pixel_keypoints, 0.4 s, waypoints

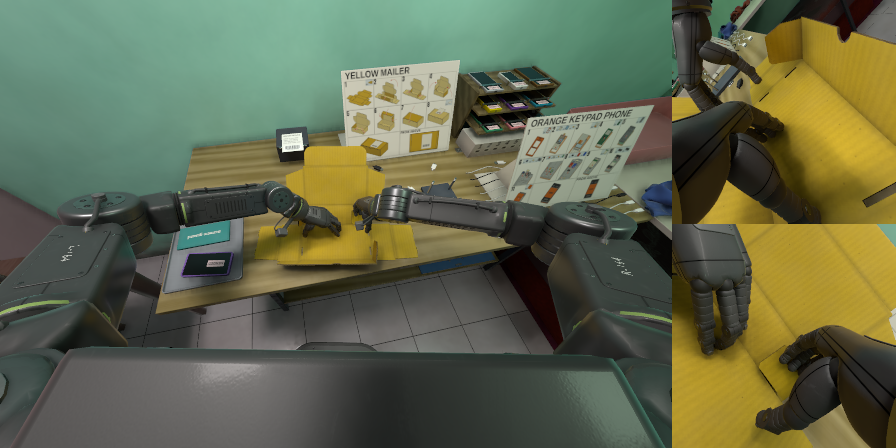R 79 -8 676, -1 58 82, -36 -77 54, 55, tips 12 6 105, 18 73 105, 3 73 105, -10 73 102, -23 75 91. L -43 31 688, 3 54 84, -100 7 -1, 81, tips 12 11 102, 18 -89 104, 3 -90 105, -10 -90 102, -23 -87 86. Base. Head 1 57. Camera 607, 0 -54 -84

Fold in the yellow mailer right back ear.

R528449458530507464518474470t500500500i500500500m500501500r500500500l500500500 L482483512471517509499515511t502495502i500500500m500506502r500500500l500499499 B500500500 E499500
